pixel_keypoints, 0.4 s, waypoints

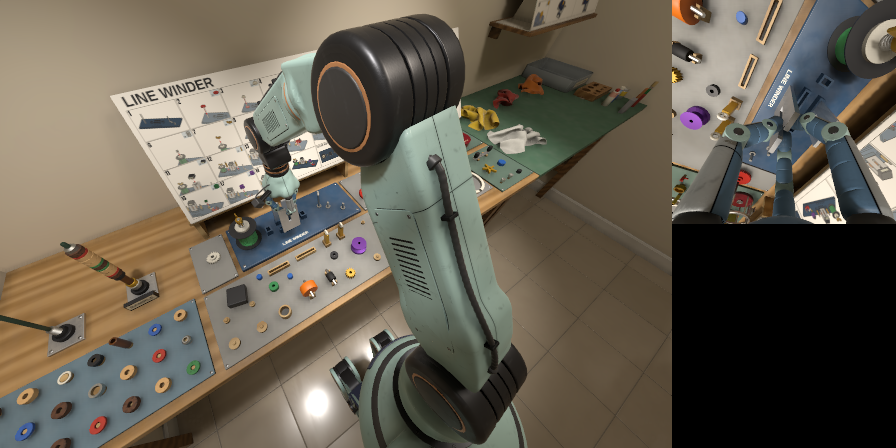R -144 -43 693, 0 60 80, -54 -67 51, 8, tips 0 -9 147, 12 7 147, -12 7 147. Base. Camera 669, 0 -60 -80

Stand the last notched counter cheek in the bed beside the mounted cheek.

R438426559448474555445467548t500509496i497494498m503494497 B500500500
